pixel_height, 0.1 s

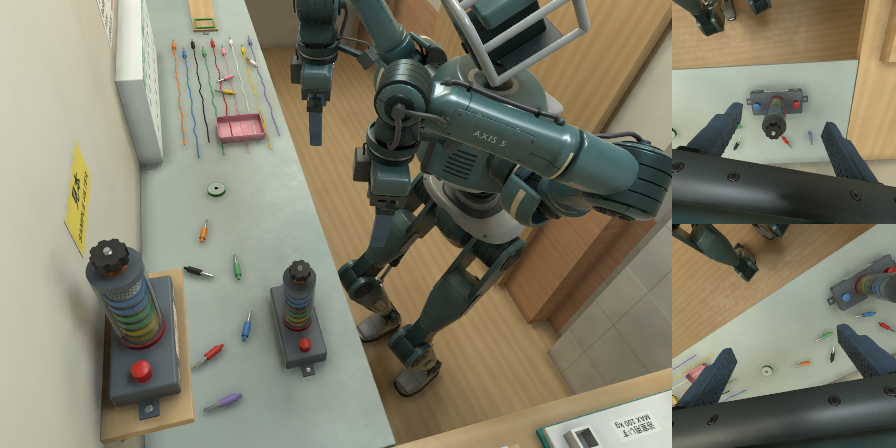R 13 507 708, 6 100 0, -5 0 -100, 110. L 106 506 477, 0 100 0, 0 0 -100, 87. Base. Camera 856, 7 74 66, 100 -9 0

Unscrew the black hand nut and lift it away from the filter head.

R310125333499517497500 L357223328500516500496 B500500500
